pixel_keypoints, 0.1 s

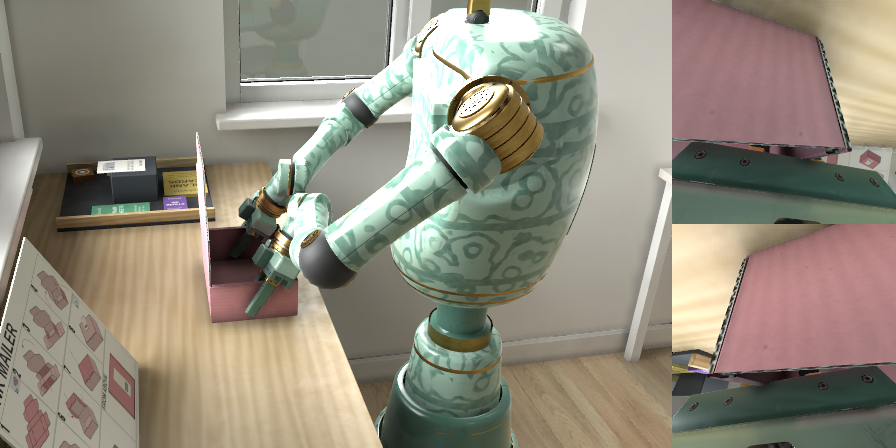R -218 49 1692, -61 69 39, 12 57 -82, 27. L -162 155 1480, -54 84 9, 32 30 -90, 26. Base. Camera 839, 4 -89 -45

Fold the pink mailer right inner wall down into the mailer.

R431483504398529504398548504 L448547502417631502412617502
